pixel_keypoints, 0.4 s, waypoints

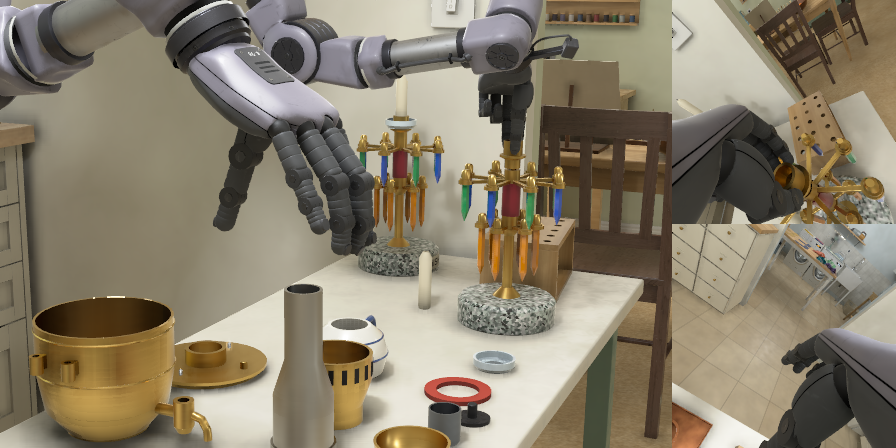R -34 0 791, -1 98 22, 88 11 -45, 96, tips 15 -12 123, 26 105 124, 5 106 125, -16 106 122, -40 102 103. L 270 -123 1580, -1 98 22, -11 22 -97, 25, tips 15 -27 124, 22 -67 125, 5 -66 126, -11 -40 66, -27 -38 59. Base. Camera 506, 1 -98 -22

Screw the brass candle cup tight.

L680258499676379501677374498t500500500i500503501m500502500r500500499l500500500
